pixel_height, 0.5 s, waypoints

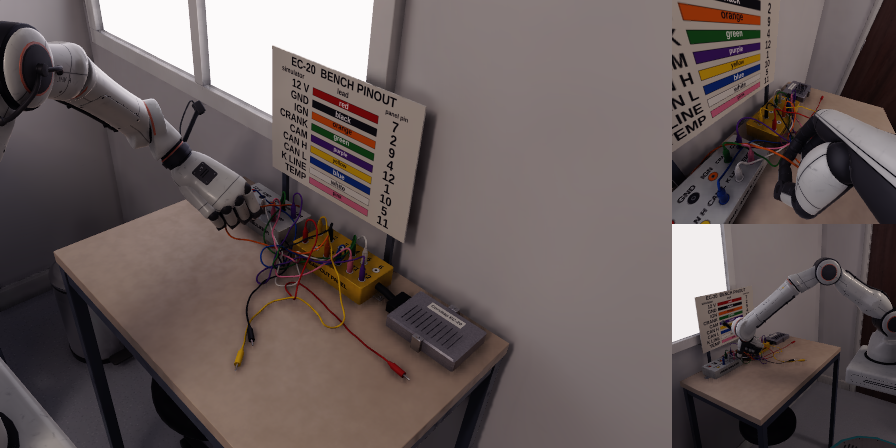R -157 696 1020, 28 89 35, 78 0 -63, 0, tips 23 60 154, 27 74 157, 10 64 89, -14 61 79, -31 59 72. Base. Camera 778, 4 57 82, 100 -6 0

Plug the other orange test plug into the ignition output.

R243212094t506526484i506475482m500500500r500501500l501500500 B500500500
